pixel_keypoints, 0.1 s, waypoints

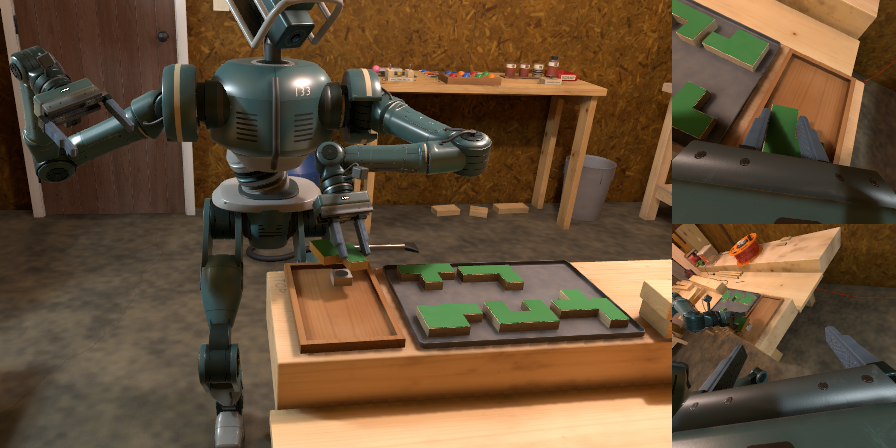R -436 -162 1103, 70 68 -20, -62 46 -63, 110. L 36 55 1184, 24 92 -32, -92 11 -38, 38. Base. Camera 602, 5 -92 -39

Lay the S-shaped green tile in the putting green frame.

R226306500 L484471500477555501501554490 B500500500
